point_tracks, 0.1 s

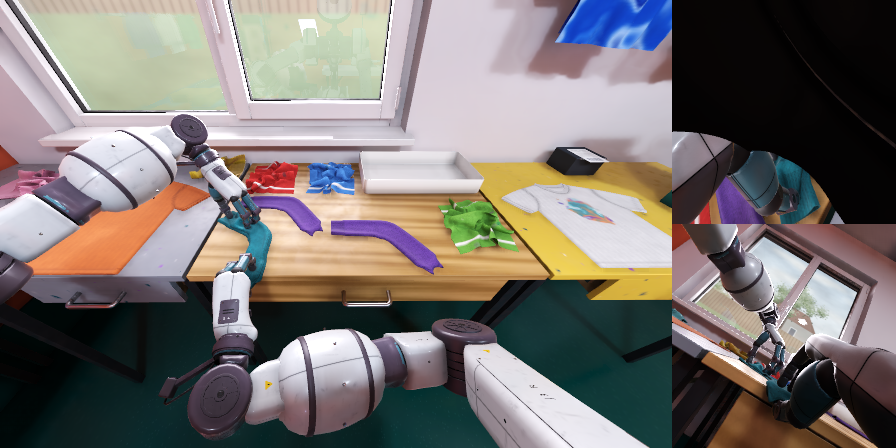R -217 128 539, -9 -10 99, -6 -99 -11, 24, tips 21 34 154, 30 78 155, 6 79 154. L -296 -19 680, 0 74 67, -89 -31 35, 60, tips 21 -18 153, 30 -98 154, 6 -98 155. Base. Head 0 42. Camera 1223, 0 -74 -67
0: (225.4, 297.9, 0.420)
1: (245.8, 285.1, 0.541)
2: (243.9, 267.5, 0.537)
3: (0.021, 0.034, 0.154)
4: (0.030, 0.078, 0.155)
5: (0.006, 0.079, 0.154)
10: (224.4, 182.7, 0.600)
11: (228.2, 213.0, 0.694)
12: (247.5, 220.9, 0.666)
13: (0.021, -0.018, 0.153)
14: (0.030, -0.098, 0.154)
15: (0.006, -0.098, 0.155)
base: (0.000, 0.000, 0.000)
head: (0.001, 0.732)

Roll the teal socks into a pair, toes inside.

0: (224.9, 298.1, 0.419)
1: (245.3, 283.4, 0.540)
2: (243.8, 269.6, 0.536)
3: (0.021, 0.040, 0.154)
4: (0.030, 0.073, 0.155)
5: (0.006, 0.074, 0.154)
10: (224.9, 183.3, 0.601)
11: (228.3, 213.4, 0.695)
12: (247.7, 221.3, 0.668)
